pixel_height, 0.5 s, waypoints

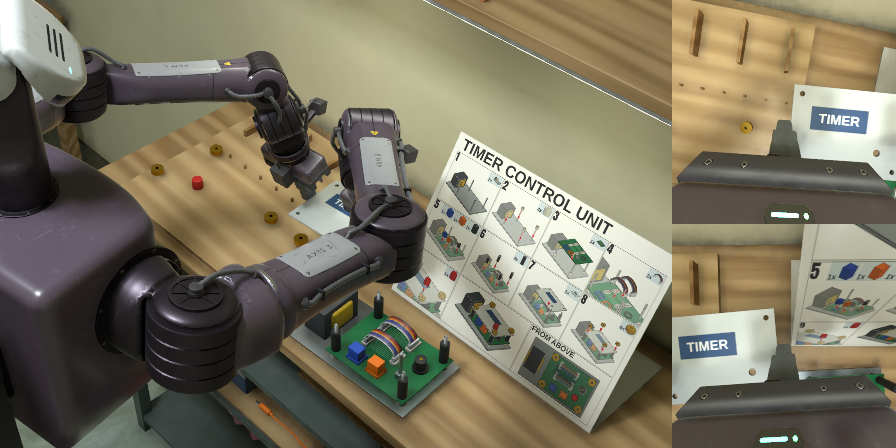R 84 1198 1309, 23 95 23, 74 -1 -67, 0. L -51 1199 1431, 21 95 25, 75 1 -66, 0. Base. Camera 1307, 0 66 75, 100 0 0

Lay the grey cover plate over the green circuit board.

R388274110501499501501 L310226110500501498501 B501501500
